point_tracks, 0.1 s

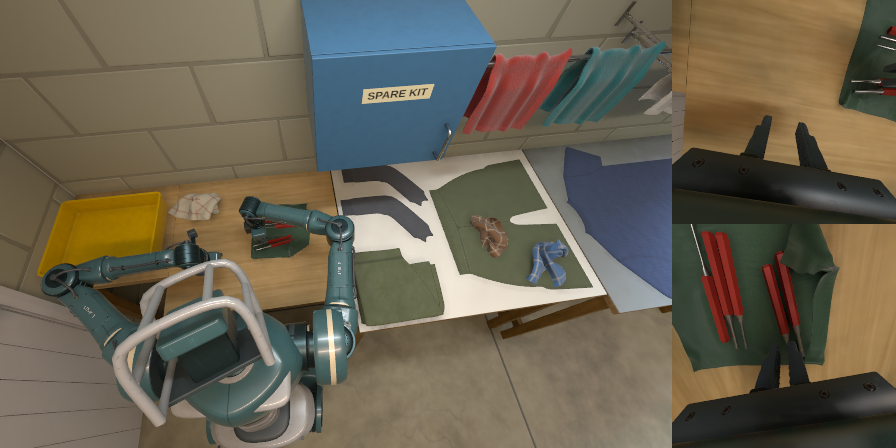R -278 50 1146, -3 48 87, 27 85 -46, 12. L -425 141 1042, -6 25 97, 99 -7 8, 34. Base. Camera 1080, 2 -49 -87
0: (255.5, 220.7, 1.041)
1: (261.2, 232.6, 1.153)
2: (262.6, 240.0, 1.138)
10: (198.6, 259.1, 0.926)
11: (219.9, 263.1, 1.044)
12: (203.8, 264.4, 1.040)
base: (0.000, 0.000, 0.000)

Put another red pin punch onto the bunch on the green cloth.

0: (253.8, 221.8, 1.038)
1: (259.6, 233.7, 1.150)
2: (261.1, 241.0, 1.135)
